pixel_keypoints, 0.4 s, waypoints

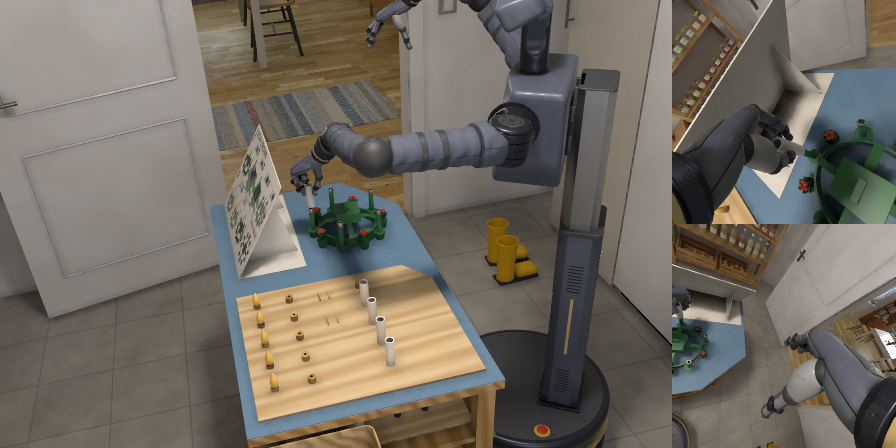R 157 -523 2056, 8 84 54, -93 -14 35, 96, tips 15 -12 123, 21 106 124, 4 106 125, -13 107 122, -28 104 102. L -76 -97 2025, 7 84 54, 91 17 -38, 14, tips 16 -32 124, 24 -60 125, 6 -62 125, -10 -43 56, -22 -42 51. Base. Camera 1161, -8 -84 -54

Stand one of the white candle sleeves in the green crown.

R551170500 L469397503476453504470451502t500486496i499505499m500508497r500500500l500500500 B500500500
